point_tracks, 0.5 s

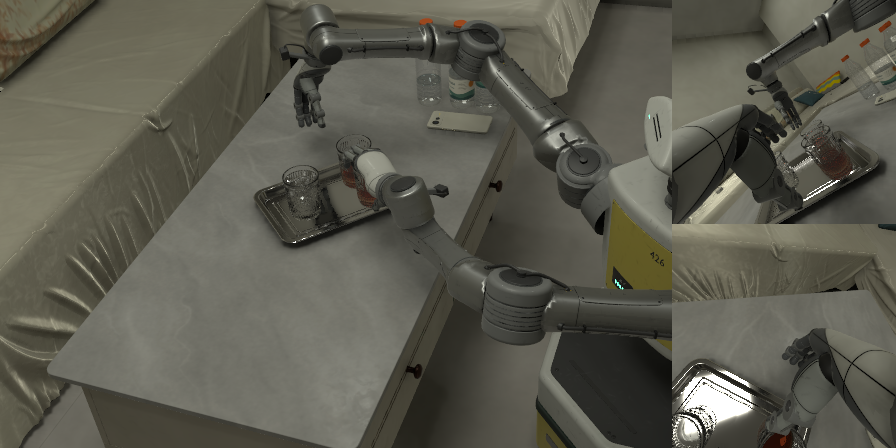R -55 -232 2197, 15 97 19, -33 -13 93, 90, tips 10 0 134, 25 105 135, 6 106 135, -11 107 131. L 68 -86 1991, -19 29 94, 39 90 -20, 86, tips 10 2 134, 25 -101 136, 6 -100 135, -11 -101 131. Camera 1754, -10 -78 -62
0: (302.4, 67.5, 2.174)
1: (318.3, 121.4, 2.145)
2: (303.5, 119.8, 2.248)
3: (0.010, 0.000, 0.134)
4: (0.025, 0.105, 0.135)
5: (0.006, 0.106, 0.135)
6: (-0.011, 0.107, 0.131)
10: (381.5, 160.7, 1.879)
11: (378.4, 204.3, 1.981)
12: (357.8, 158.3, 2.002)
13: (0.010, 0.002, 0.134)
14: (0.025, -0.101, 0.136)
15: (0.006, -0.100, 0.135)
16: (-0.011, -0.101, 0.131)

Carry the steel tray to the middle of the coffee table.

0: (297.8, 51.2, 2.162)
1: (314.4, 105.2, 2.130)
2: (298.6, 104.3, 2.240)
3: (0.009, -0.005, 0.134)
4: (0.025, 0.109, 0.135)
5: (0.006, 0.108, 0.135)
6: (-0.011, 0.110, 0.131)
10: (384.1, 149.1, 1.844)
11: (381.9, 196.3, 1.945)
12: (359.0, 145.3, 1.969)
13: (0.009, 0.005, 0.134)
14: (0.025, -0.107, 0.136)
15: (0.006, -0.107, 0.135)
16: (-0.011, -0.107, 0.131)
